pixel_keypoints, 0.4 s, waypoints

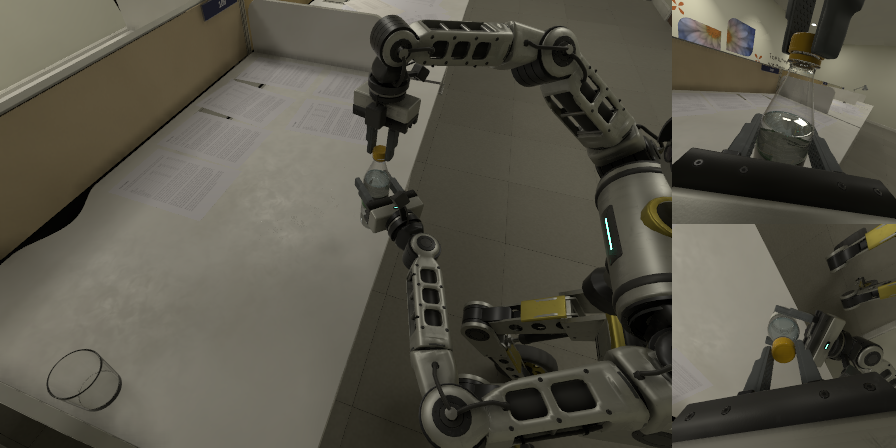R 89 -147 718, 0 65 76, 81 45 -38, 30. L 82 -97 801, -38 -73 56, 92 -29 25, 58. Camera 1442, 1 -66 -75

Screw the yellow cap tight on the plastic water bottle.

R550306500536384497552395503 L562491500549427498521439499
